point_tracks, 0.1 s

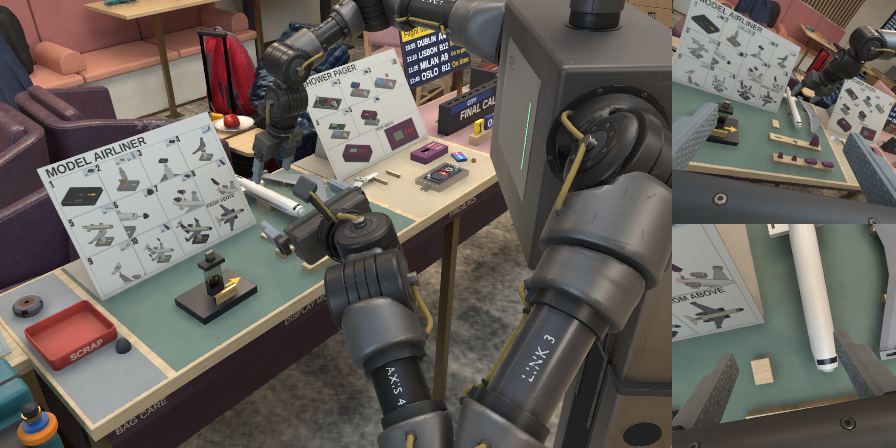R -153 -126 1449, -22 68 69, 69 -39 61, 84. L -51 -24 895, -45 -28 85, 81 -53 25, 110. Base. Camera 787, -3 -85 -52
0: (278.9, 130.8, 1.366)
1: (254.4, 177.9, 1.417)
2: (286.9, 163.1, 1.481)
10: (337.1, 229.7, 0.793)
11: (336.2, 183.8, 0.911)
12: (264.0, 230.0, 0.879)
base: (0.000, 0.000, 0.000)

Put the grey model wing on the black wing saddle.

0: (288.3, 126.1, 1.414)
1: (264.2, 171.8, 1.466)
2: (295.5, 157.8, 1.529)
10: (337.2, 229.6, 0.793)
11: (336.2, 183.7, 0.911)
12: (264.1, 230.0, 0.879)
